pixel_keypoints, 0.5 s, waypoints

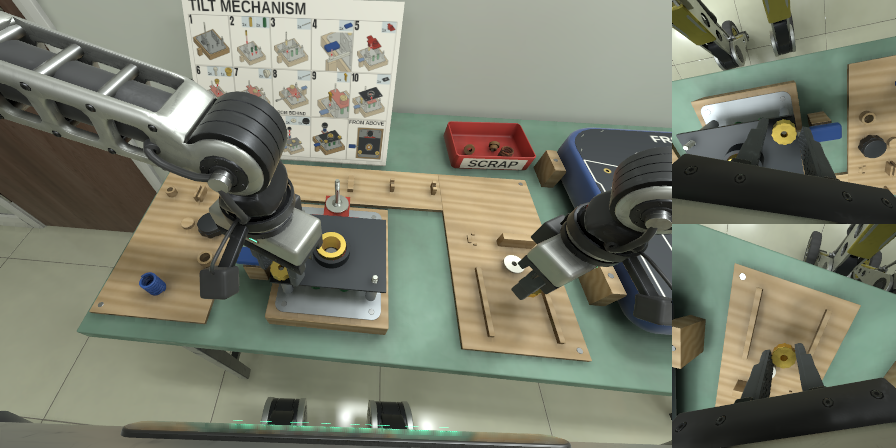R 288 90 435, 0 57 82, -91 34 -24, 29. L -74 59 400, 0 57 82, -87 -40 28, 41. Base. Head 2 55. Camera 466, 0 -57 -82

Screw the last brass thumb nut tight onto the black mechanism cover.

R750526500699586492688593508 L426484497424581452463547544 B499500500 E501500
